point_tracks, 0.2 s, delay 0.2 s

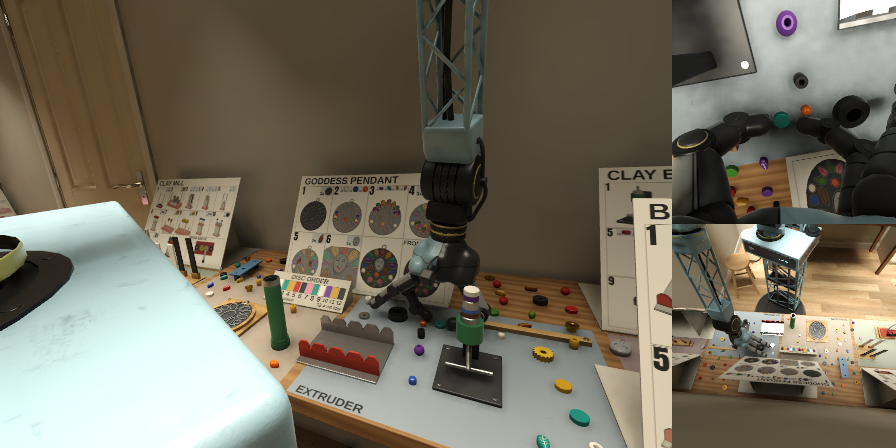R 197 189 602, 2 95 31, -79 -18 59, 27, tips 0 -27 158, 30 125 157, 0 24 161, -30 122 159. Camera 1141, -8 -96 -26
0: (443.3, 265.0, 0.565)
1: (450.3, 326.5, 0.588)
2: (426.1, 317.5, 0.616)
3: (0.000, -0.027, 0.158)
4: (0.030, 0.125, 0.157)
5: (0.000, 0.024, 0.161)
6: (-0.030, 0.122, 0.159)

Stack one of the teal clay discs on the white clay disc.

0: (443.2, 265.4, 0.564)
1: (447.5, 325.9, 0.591)
2: (428.7, 319.0, 0.612)
3: (0.000, -0.022, 0.158)
4: (0.030, 0.124, 0.157)
5: (0.000, 0.018, 0.161)
6: (-0.030, 0.124, 0.157)
